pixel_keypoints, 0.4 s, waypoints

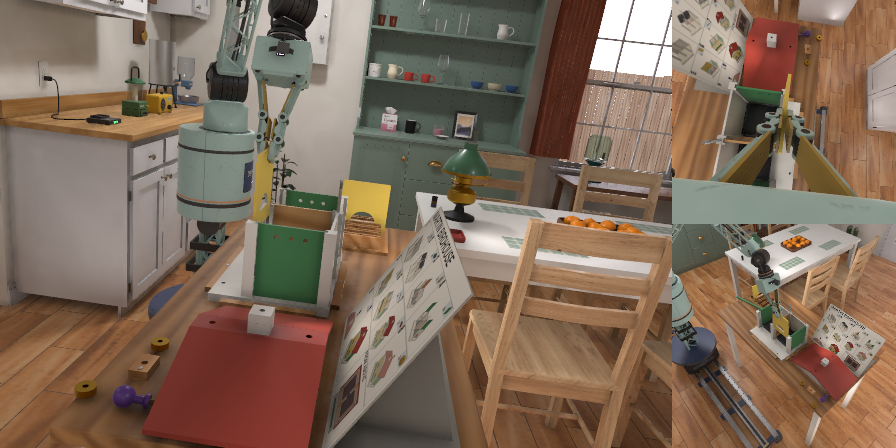R -145 -155 1135, -14 98 -15, -99 -14 6, 5. Base. Camera 496, 11 -95 -28

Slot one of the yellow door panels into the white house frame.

R438367519433446520425444520 B500500500
